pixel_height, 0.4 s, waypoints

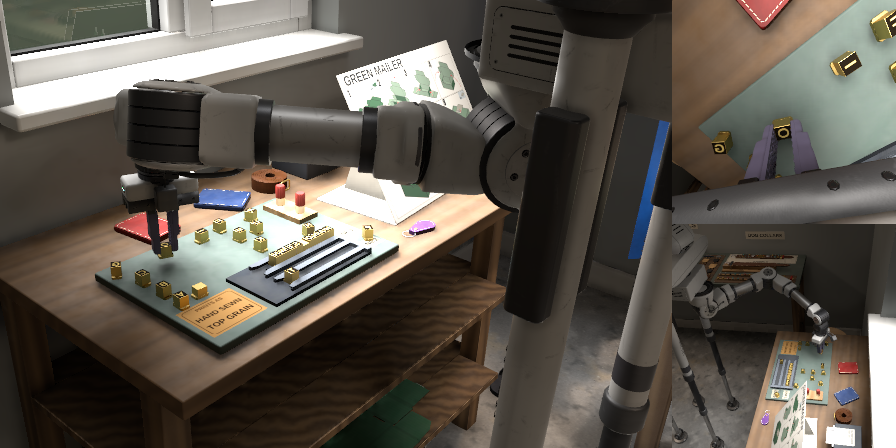R -262 564 1070, 0 100 0, 89 0 45, 17. Base. Camera 618, 1 44 90, 100 -3 0

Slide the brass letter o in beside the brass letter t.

R214249067500562500483 B500500500
